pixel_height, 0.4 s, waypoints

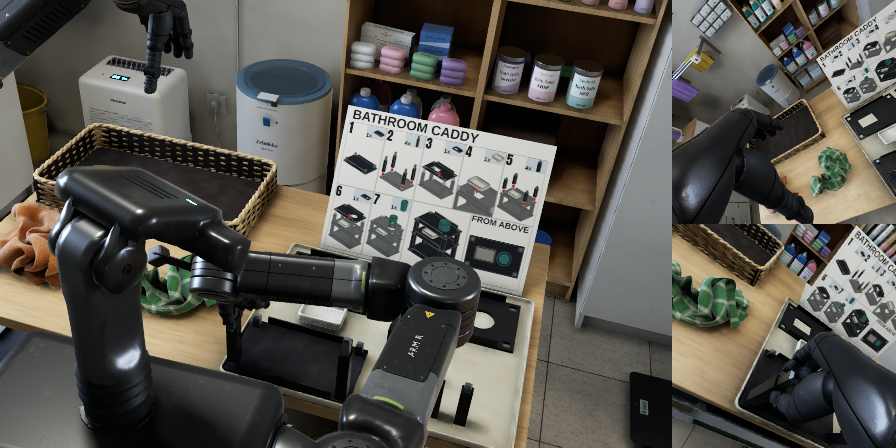R -108 870 906, -5 100 4, 32 -2 95, 4, tips 15 33 124, 16 60 125, 7 45 63, -10 43 56, -22 41 51. L -204 472 985, 0 100 0, -23 0 -97, 96, tips 15 12 123, 21 -106 124, 4 -106 125, -13 -107 122, -28 -104 102. Base. Camera 996, 4 59 80, 100 -6 0

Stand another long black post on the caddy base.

R234322116500500500496t505539479i509462477m500500500r500499500l500500500 L167066524 B500500500
